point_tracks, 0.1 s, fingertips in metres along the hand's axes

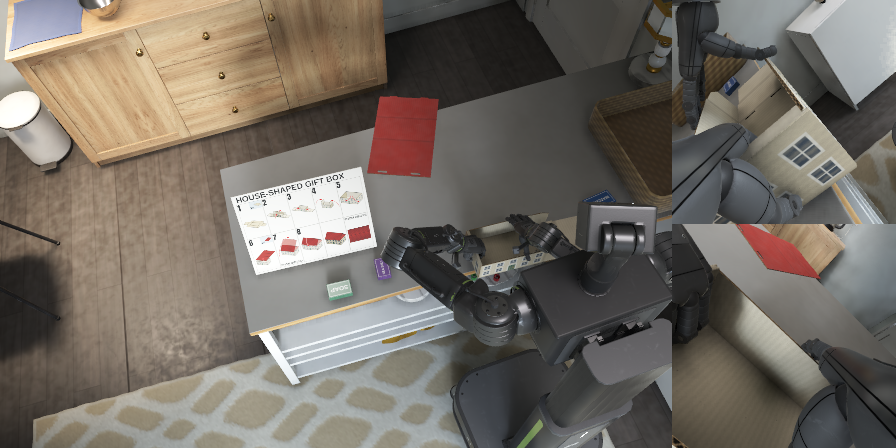R 581 56 1878, 12 53 84, -22 -81 54, 81, tips 12 -32 89, 23 120 82, 4 129 85, -15 122 81, -32 104 71. L 446 112 1915, 14 50 86, -95 30 -2, 5, tips 12 -31 103, 17 -47 103, 4 -49 103, -10 -53 101, -23 -51 92. Base. Camera 2518, -12 -50 -86
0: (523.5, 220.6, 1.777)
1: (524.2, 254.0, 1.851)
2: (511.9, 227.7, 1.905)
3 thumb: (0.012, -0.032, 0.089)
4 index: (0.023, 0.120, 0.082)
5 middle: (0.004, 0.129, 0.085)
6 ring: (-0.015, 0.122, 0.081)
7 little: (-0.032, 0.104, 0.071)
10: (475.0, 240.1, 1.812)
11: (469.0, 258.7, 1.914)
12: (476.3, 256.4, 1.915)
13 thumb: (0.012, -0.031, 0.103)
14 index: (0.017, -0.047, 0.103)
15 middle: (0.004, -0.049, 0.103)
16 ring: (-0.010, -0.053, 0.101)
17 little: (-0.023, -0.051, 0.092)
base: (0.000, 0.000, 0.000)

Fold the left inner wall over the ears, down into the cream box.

0: (523.4, 221.3, 1.779)
1: (524.0, 254.4, 1.854)
2: (511.7, 228.1, 1.908)
3 thumb: (0.012, -0.031, 0.090)
4 index: (0.023, 0.117, 0.084)
5 middle: (0.004, 0.129, 0.084)
6 ring: (-0.015, 0.122, 0.082)
7 little: (-0.032, 0.105, 0.071)
10: (471.5, 240.5, 1.808)
11: (469.3, 257.7, 1.912)
12: (475.2, 255.6, 1.910)
13 thumb: (0.015, -0.052, 0.094)
14 index: (0.017, -0.035, 0.099)
15 middle: (0.004, -0.045, 0.102)
17 little: (-0.023, -0.049, 0.092)
